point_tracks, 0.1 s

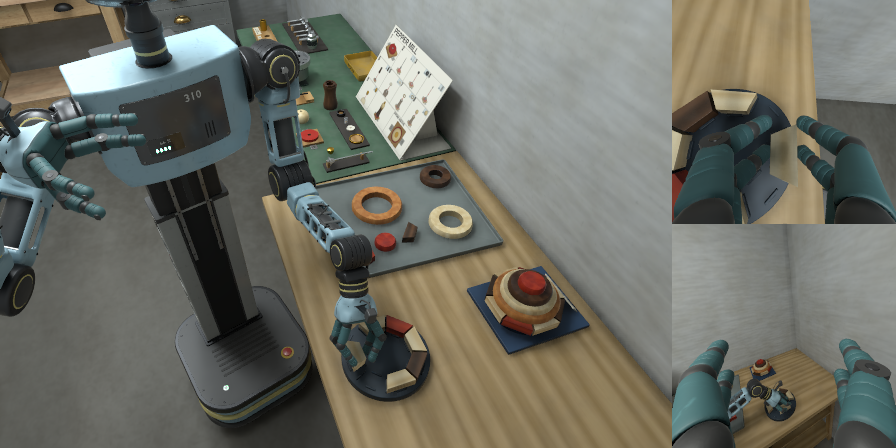R -290 -78 604, 99 13 -6, -14 79 -60, 112, tips 19 -66 131, 19 66 131, -19 66 131, -19 -66 131. L 49 274 982, 9 98 17, -94 14 -32, 24, tips 19 20 131, 19 -20 131, -19 -21 131, -19 21 131. Base. Camera 984, -2 -69 -72
0: (22.3, 151.4, 0.610)
1: (131.0, 128.9, 0.643)
2: (87.4, 201.7, 0.564)
3: (0.019, -0.066, 0.131)
4: (0.019, 0.066, 0.131)
5: (-0.019, 0.066, 0.131)
6: (-0.019, -0.066, 0.131)
10: (353.8, 298.9, 0.961)
11: (348.5, 355.7, 0.975)
12: (367.9, 350.9, 0.989)
13: (0.019, 0.020, 0.131)
14: (0.019, -0.020, 0.131)
15: (-0.019, -0.021, 0.131)
16: (-0.019, 0.021, 0.131)
base: (0.000, 0.000, 0.000)

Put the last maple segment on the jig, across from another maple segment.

0: (22.2, 151.6, 0.610)
1: (130.9, 129.1, 0.643)
2: (87.3, 201.8, 0.564)
10: (353.7, 298.9, 0.961)
11: (348.4, 355.6, 0.975)
12: (367.8, 350.9, 0.989)
15: (-0.019, -0.012, 0.128)
16: (-0.019, 0.013, 0.129)
